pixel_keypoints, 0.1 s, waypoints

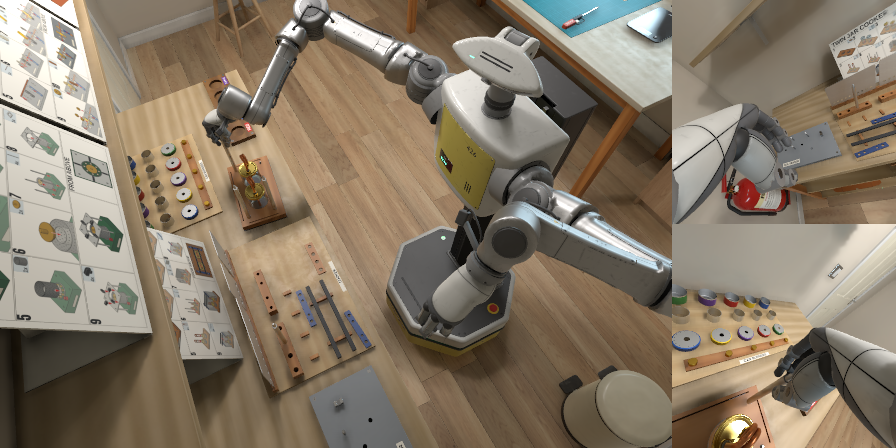R -369 -268 1406, 9 51 86, -86 -39 32, 11, tips 16 35 134, 26 64 135, 6 62 135, -11 47 61. L 198 174 820, 8 51 85, 76 -59 28, 35, tips 14 -25 134, 26 -77 136, 7 -77 135, -11 -43 71. Base. Camera 2061, -8 -51 -85

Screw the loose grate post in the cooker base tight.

R375337500394374504381379495t499498500i500503500m500507500r500497510 L611600500611623499593648501t499500500i500501500r500500500 B500500500
